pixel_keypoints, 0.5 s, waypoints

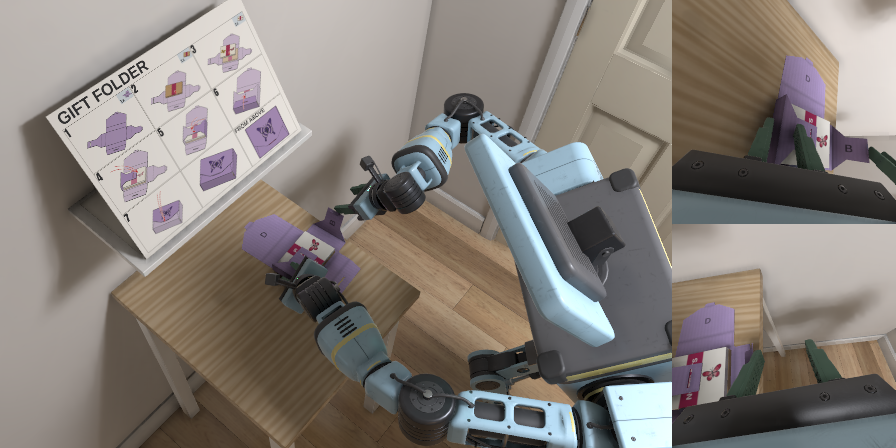R 29 -59 1561, -58 4 81, 58 -69 44, 58. L -103 114 1477, -34 -18 92, 52 -85 3, 29. Base. Camera 1311, 2 -57 -82

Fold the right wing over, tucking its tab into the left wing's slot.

R527487486487508487508472488 L470595505459564505450587505 B500500500
